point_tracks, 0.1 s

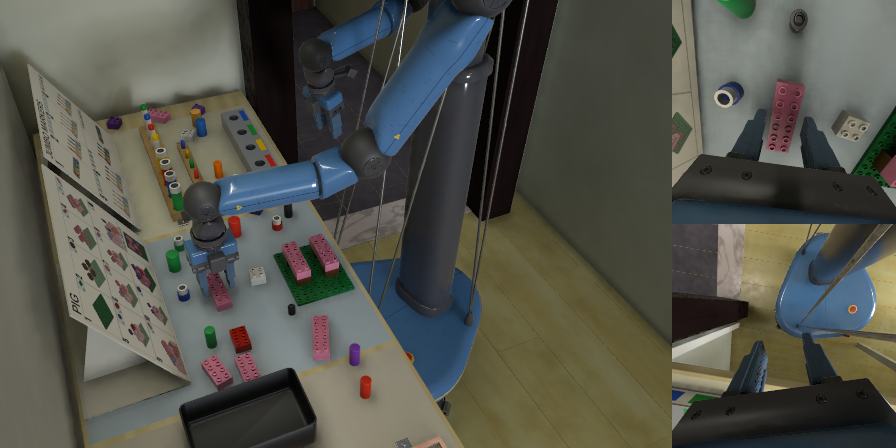R -18 -246 1731, 14 65 75, 68 49 -55, 46. L -246 124 1400, 0 74 67, 90 -29 32, 45. Base. Camera 1056, 0 -75 -67
0: (320.8, 89.5, 1.641)
1: (319.4, 121.6, 1.749)
2: (336.9, 132.2, 1.713)
10: (209.2, 241.1, 1.320)
11: (231.2, 278.2, 1.411)
12: (201.0, 288.1, 1.390)
base: (0.000, 0.000, 0.000)

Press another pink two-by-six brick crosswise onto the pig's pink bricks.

0: (320.7, 89.6, 1.641)
1: (319.4, 121.6, 1.749)
2: (336.8, 132.2, 1.713)
10: (209.2, 244.9, 1.327)
11: (222.1, 284.6, 1.411)
12: (210.5, 288.4, 1.403)
